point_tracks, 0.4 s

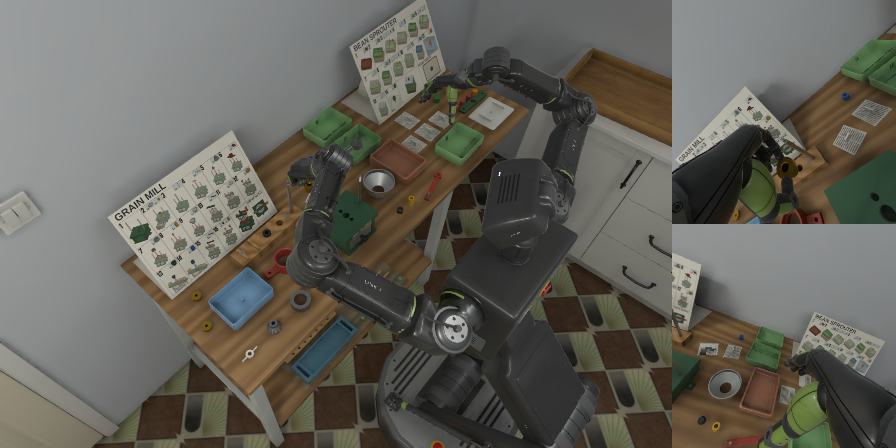R 287 -325 1427, -18 69 70, -62 -63 47, 96, tips 15 -12 123, 21 106 124, 4 106 125, -13 107 122, -28 104 102. L -79 -101 1404, -6 60 79, 74 56 -37, 14, tips 17 -26 107, 17 -65 108, 6 -45 63, -10 -43 56, -22 -42 51. Base. Camera 1287, -1 -59 -81
0: (450.5, 70.4, 1.344)
1: (450.8, 119.7, 1.400)
2: (421.8, 98.2, 1.454)
3: (0.015, -0.012, 0.123)
4: (0.021, 0.106, 0.124)
5: (0.004, 0.106, 0.125)
6: (-0.013, 0.107, 0.122)
7: (-0.028, 0.104, 0.102)
10: (307.5, 156.2, 1.309)
11: (311.0, 190.0, 1.398)
12: (302.4, 183.5, 1.410)
13: (0.017, -0.026, 0.107)
14: (0.017, -0.065, 0.108)
15: (0.006, -0.045, 0.063)
16: (-0.010, -0.043, 0.056)
17: (-0.022, -0.042, 0.051)
base: (0.000, 0.000, 0.000)

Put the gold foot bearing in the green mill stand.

0: (450.6, 70.5, 1.344)
1: (450.9, 119.7, 1.400)
2: (421.9, 98.3, 1.455)
10: (335.0, 169.5, 1.346)
11: (335.1, 200.4, 1.437)
12: (330.0, 196.6, 1.445)
13: (0.017, -0.033, 0.103)
14: (0.019, -0.056, 0.105)
17: (-0.021, -0.042, 0.051)
